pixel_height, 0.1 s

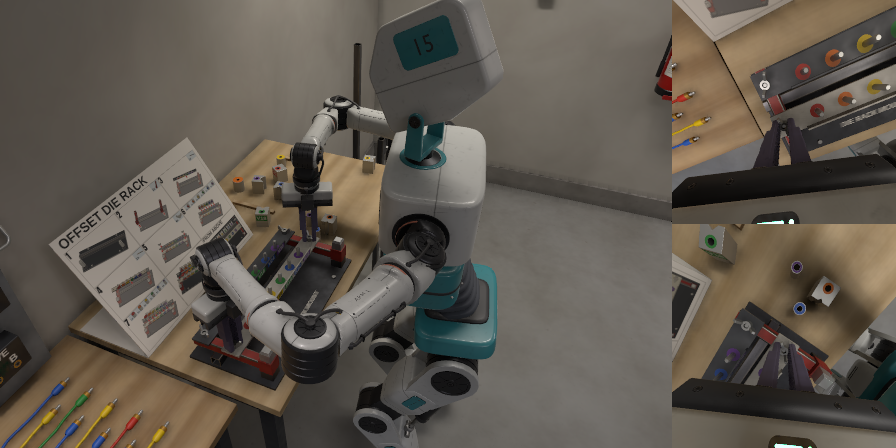R -85 924 1081, -1 100 1, 100 1 5, 15. L -239 924 721, 0 100 0, 62 0 78, 15. Base. Camera 1004, -1 63 77, 100 1 0

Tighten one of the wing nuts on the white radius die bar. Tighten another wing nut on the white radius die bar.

R308235080500500500485 L232341080500501500485 B500500500
